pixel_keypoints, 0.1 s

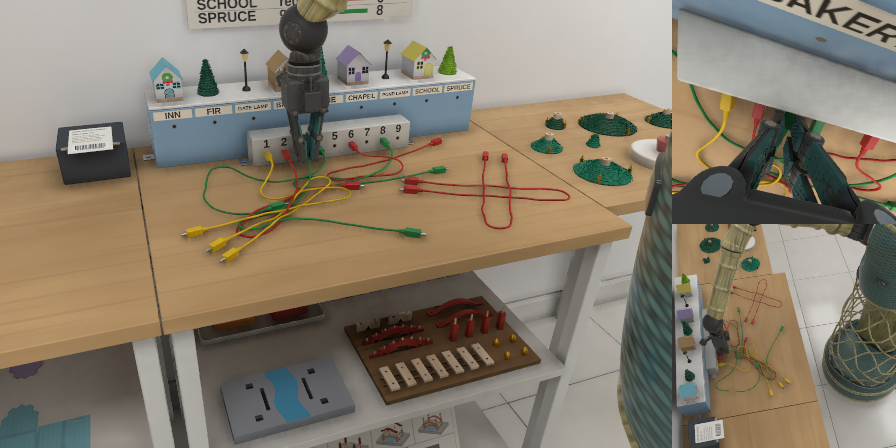R -59 -146 1150, 0 87 49, 94 -17 30, 11. Camera 1299, 2 -86 -51

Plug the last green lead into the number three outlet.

R468298506464388508474386505
